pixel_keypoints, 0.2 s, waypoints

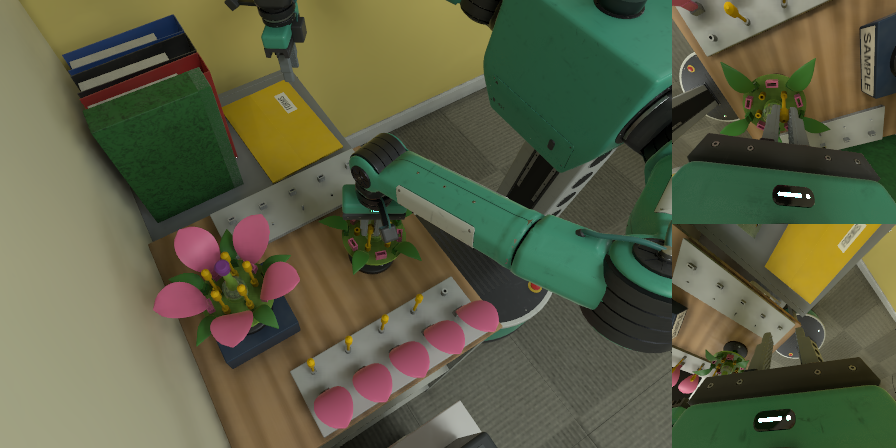R -96 -330 913, 10 49 87, 16 -87 47, 34. L 68 9 842, 1 50 87, -100 0 1, 13. Base. Camera 1716, -1 -50 -87

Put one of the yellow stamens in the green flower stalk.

R443192500 L537457506522508505544507505 B500500500
